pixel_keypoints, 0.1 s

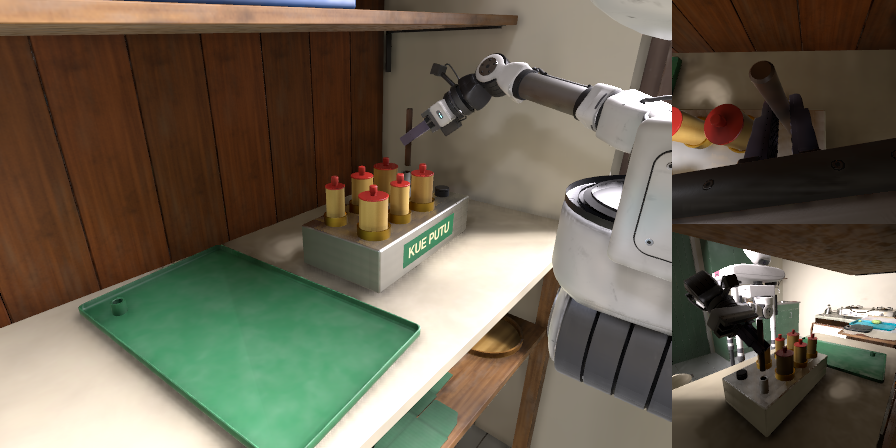R 164 -196 971, -68 43 59, 47 -36 80, 13. Base. Camera 420, -3 -92 -40

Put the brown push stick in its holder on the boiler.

R612325507567373512570370501
